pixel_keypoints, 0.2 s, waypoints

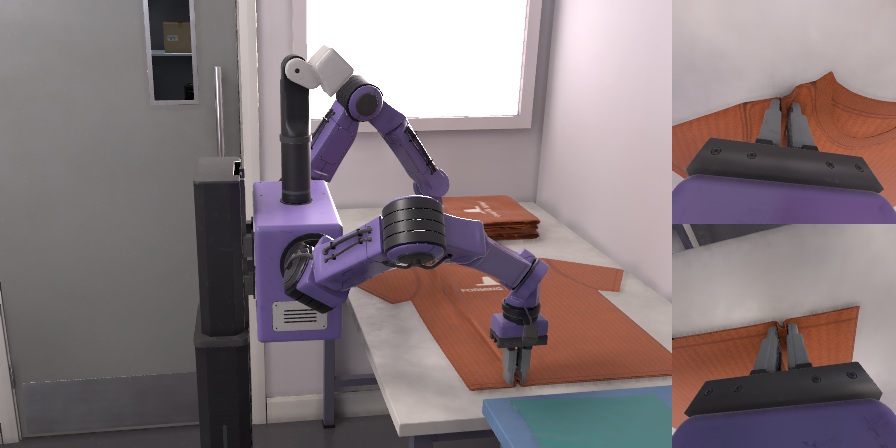R 342 289 1454, 0 95 32, -99 5 -15, 14. L 245 95 2038, -1 95 32, 99 -4 14, 15. Base. Camera 744, 1 -95 -31

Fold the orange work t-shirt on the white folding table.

R682641501684725500669727501 L592490500594553500585553501 B500500500
